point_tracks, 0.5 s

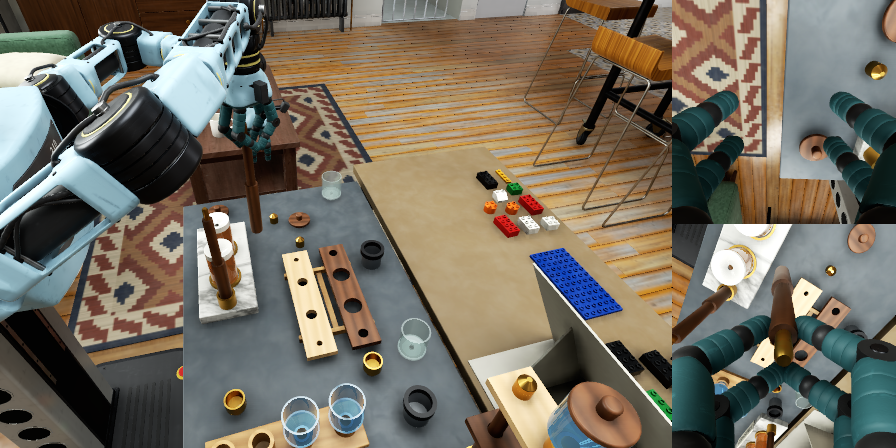R -154 -150 748, -2 76 65, 69 -46 56, 12, tips 19 -14 130, 19 14 130, -19 5 127, -19 -5 127. L -207 -198 1090, -2 74 67, 30 64 -71, 61, tips 19 38 131, 19 -39 131, -19 -39 131, -19 39 131. Base. Camera 731, 2 -75 -67
0: (242.9, 75.8, 0.670)
1: (244.1, 144.0, 0.739)
2: (258.0, 138.0, 0.757)
3: (0.019, -0.014, 0.130)
4: (0.019, 0.014, 0.130)
5: (-0.019, 0.005, 0.127)
6: (-0.019, -0.005, 0.127)
10: (252.1, 106.7, 1.010)
11: (259.9, 156.7, 1.061)
12: (254.8, 141.2, 1.119)
13: (0.019, 0.038, 0.131)
14: (0.019, -0.039, 0.131)
15: (-0.019, -0.039, 0.131)
16: (-0.019, 0.039, 0.131)
base: (0.000, 0.000, 0.000)

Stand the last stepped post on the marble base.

0: (195.0, 73.3, 0.745)
1: (201.8, 133.4, 0.821)
2: (211.8, 131.5, 0.827)
3: (0.019, 0.006, 0.121)
4: (0.019, -0.017, 0.113)
5: (-0.019, -0.014, 0.115)
6: (-0.019, 0.014, 0.115)
10: (252.1, 106.7, 1.010)
11: (259.9, 156.8, 1.061)
12: (254.8, 141.1, 1.119)
13: (0.019, 0.039, 0.131)
15: (-0.019, -0.040, 0.131)
